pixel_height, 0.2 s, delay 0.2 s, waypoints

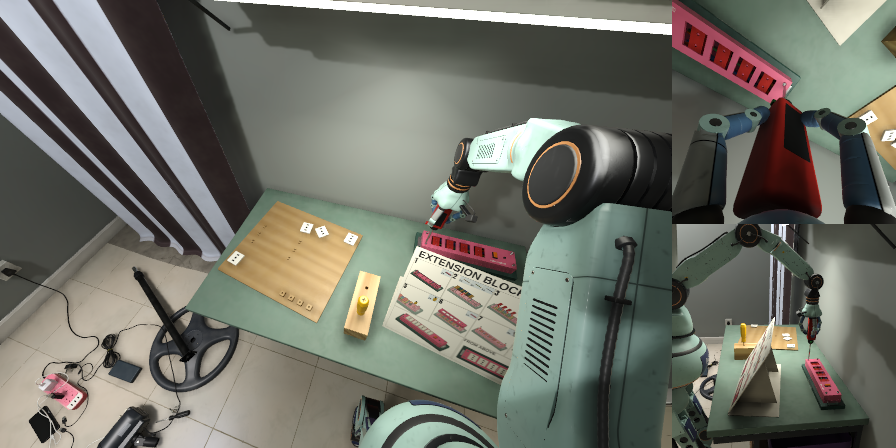R 331 601 480, 1 100 4, -97 0 24, 41, tips 0 -27 146, 20 19 145, -31 9 146. Base. Camera 803, 0 80 61, 100 0 0

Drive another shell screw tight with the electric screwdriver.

R441206223501501500485t500521490i480480487m534489483 B500500500
